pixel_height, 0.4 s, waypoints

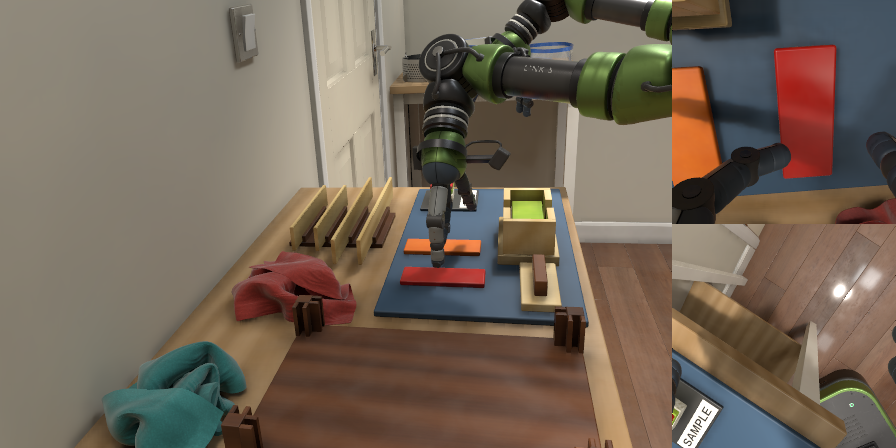R 300 290 1271, -20 97 13, 91 13 40, 126, tips 0 -75 146, 12 74 147, -12 74 147. L 127 363 809, 2 100 -5, -38 -4 -92, 99, tips 0 62 146, 12 -106 126, -12 -2 143. Base. Camera 427, -3 37 93, 100 9 0

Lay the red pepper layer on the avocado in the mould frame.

R494108137500500500500 L449261025501499500501t500500499i500501501m500500500 B500500500
